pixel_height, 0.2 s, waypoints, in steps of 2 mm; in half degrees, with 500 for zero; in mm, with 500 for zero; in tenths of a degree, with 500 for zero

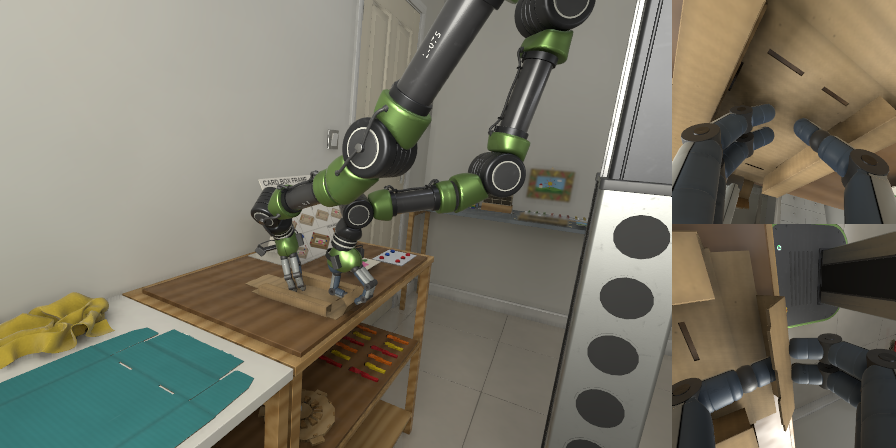R 75 389 862, 33 92 -20, 79 -39 -47, 1, tips 0 -7 123, 12 11 128, -12 11 128. L -77 381 953, 30 95 -3, 3 2 100, 16, tips 0 17 145, 12 -16 146, -12 -16 146. Base. Camera 1195, 1 22 98, 100 -6 0

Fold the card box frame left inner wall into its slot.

R352302404497500495501t500498502i500498500m500498500 L298287401501501499505t500500500i500490505m500500500 B500500500
